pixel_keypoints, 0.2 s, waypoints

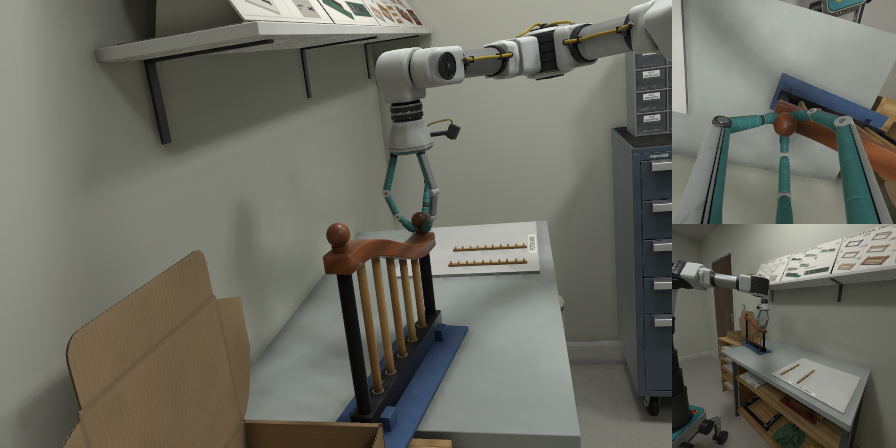R 161 3 1201, 14 96 25, -54 29 -79, 17, tips 0 -15 199, 15 8 199, -11 7 199. Base. Camera 560, -14 -96 -25

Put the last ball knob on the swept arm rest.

R576410501588499491578503510t500508498i485494495m511493496 B500500500
